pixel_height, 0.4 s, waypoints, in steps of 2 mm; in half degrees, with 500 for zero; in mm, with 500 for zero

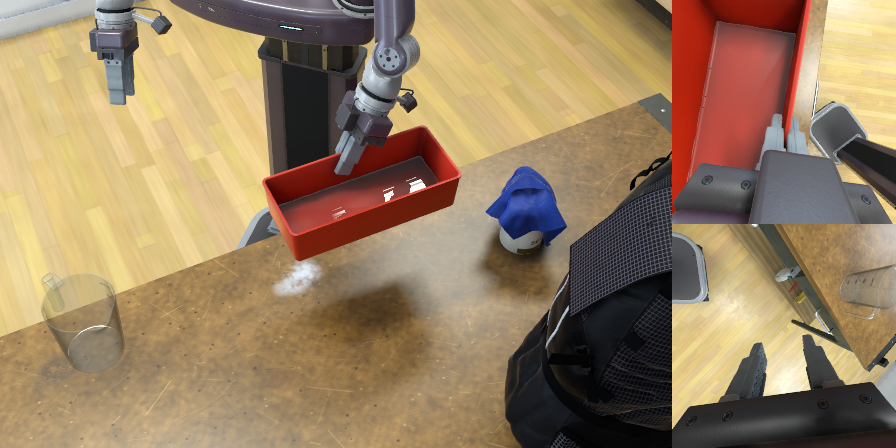R -386 1083 1226, -2 91 -41, -7 -41 -91, 45. L 13 1116 1078, -38 89 -24, -41 7 91, 7. Camera 2260, 0 76 65, 100 0 0

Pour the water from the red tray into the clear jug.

R121092588500500500500 L284170598495509494493
